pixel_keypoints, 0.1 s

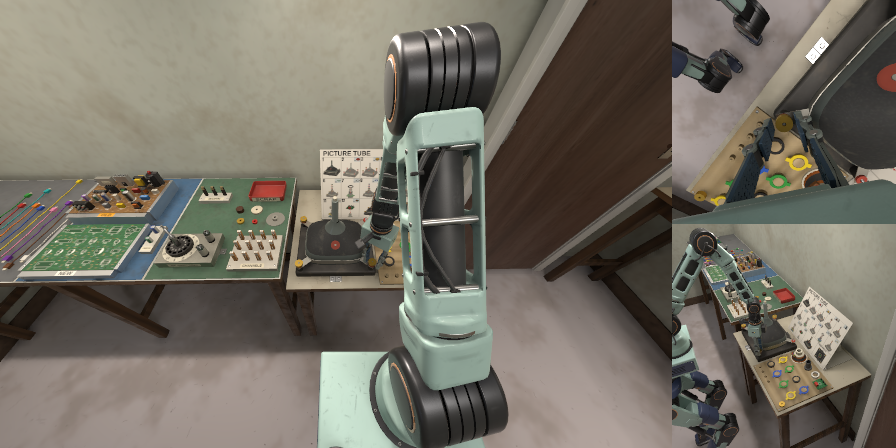R 129 127 784, 0 65 76, -83 -43 37, 37. Base. Camera 752, 0 -66 -75

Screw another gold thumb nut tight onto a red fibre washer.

R540522500544554510528551490 B500500500
